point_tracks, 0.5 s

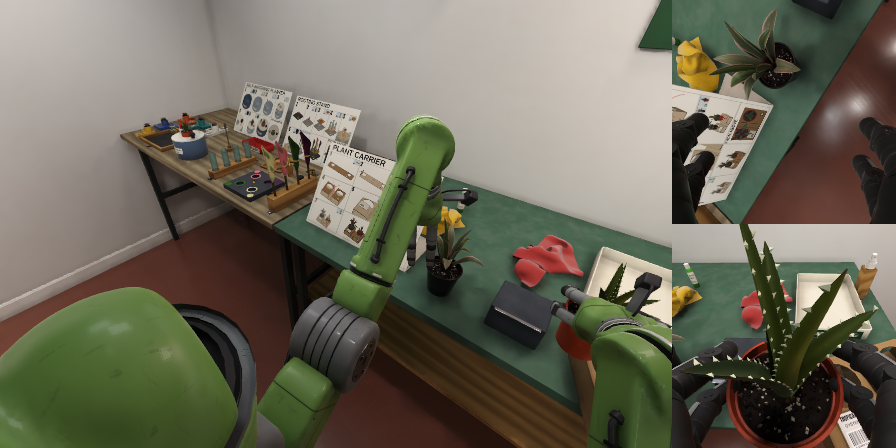R 451 150 527, 53 0 85, 79 36 -49, 74, tips 18 -45 147, 18 45 146, -18 49 146, -18 -48 146. L 186 16 662, 23 52 82, -19 85 -49, 125, tips 18 71 147, 18 -70 147, -18 -70 147, -18 71 146. Base. Head 42 36. Camera 1531, 0 -81 -59
0: (616.8, 331.8, 0.425)
1: (567.3, 297.7, 0.551)
2: (634.7, 325.3, 0.504)
3: (0.018, -0.045, 0.147)
4: (0.018, 0.045, 0.146)
5: (-0.018, 0.049, 0.146)
6: (-0.018, -0.048, 0.146)
10: (422.0, 197.3, 0.563)
11: (419.8, 261.3, 0.626)
12: (423.7, 202.7, 0.697)
13: (0.018, 0.071, 0.147)
14: (0.018, -0.070, 0.147)
15: (-0.018, -0.070, 0.147)
16: (-0.018, 0.071, 0.146)
base: (0.000, 0.000, 0.000)
head: (0.734, 0.623)

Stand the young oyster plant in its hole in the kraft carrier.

0: (616.8, 331.6, 0.425)
1: (567.2, 297.5, 0.550)
2: (634.8, 325.1, 0.503)
3: (0.018, -0.045, 0.146)
4: (0.018, 0.046, 0.147)
5: (-0.018, 0.007, 0.138)
6: (-0.018, -0.007, 0.138)
10: (416.4, 240.2, 0.586)
11: (442.0, 282.5, 0.659)
12: (415.3, 223.7, 0.719)
13: (0.018, 0.070, 0.146)
14: (0.018, -0.071, 0.147)
15: (-0.018, -0.070, 0.146)
16: (-0.018, 0.070, 0.147)
